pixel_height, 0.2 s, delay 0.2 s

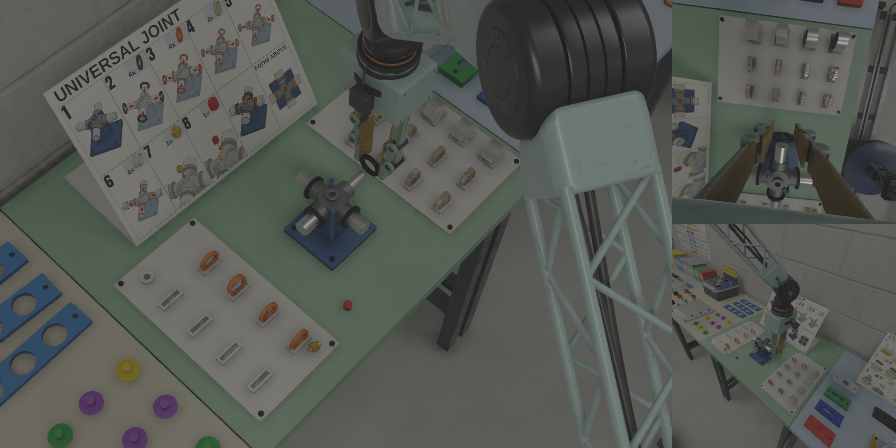R 105 1245 878, 0 100 0, 72 0 -69, 40. Base. Camera 1359, 3 86 51, 100 -3 0

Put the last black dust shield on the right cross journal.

R371161105501498499491 B500500500
